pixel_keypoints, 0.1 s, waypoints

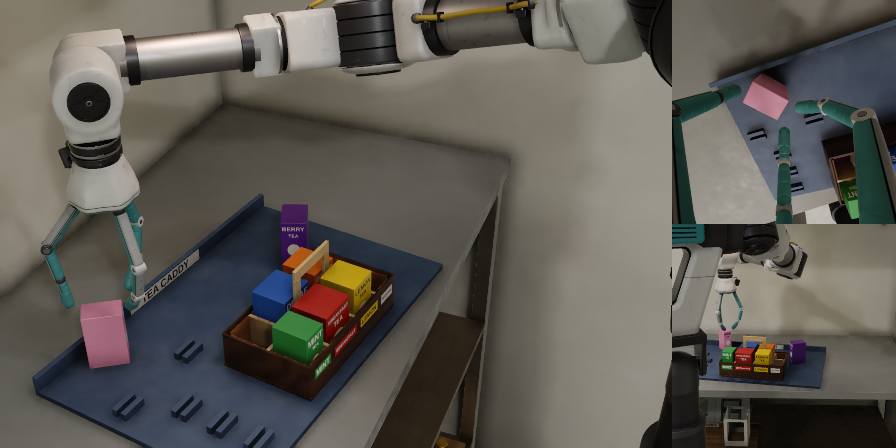R -279 90 1229, 1 83 55, 98 -12 16, 60, tips 0 -64 200, 19 11 199, -19 11 200. Base. Camera 869, 0 -83 -55

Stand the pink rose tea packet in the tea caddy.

R274511513256631512317618512t500500500i501500500m500500500 B500500500
